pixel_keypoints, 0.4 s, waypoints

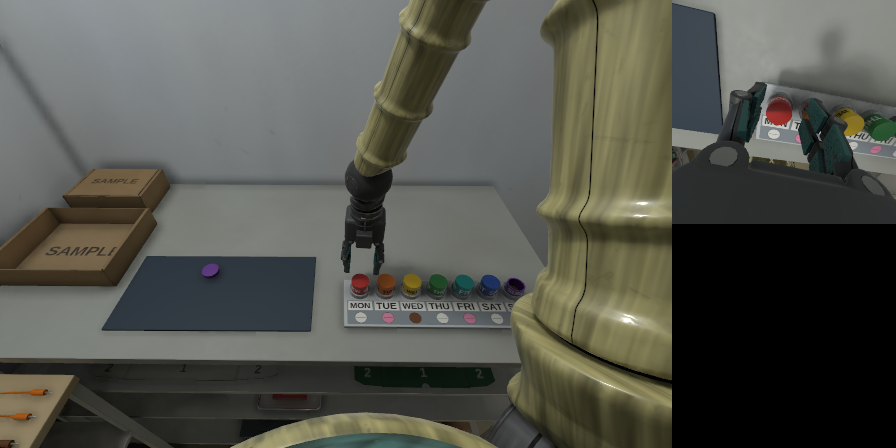R 61 87 711, 1 74 67, 99 7 -9, 54. Base. Head -24 42. Camera 639, 0 -74 -67

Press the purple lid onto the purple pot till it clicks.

R460490515449545513480549514 B500500500 E501500
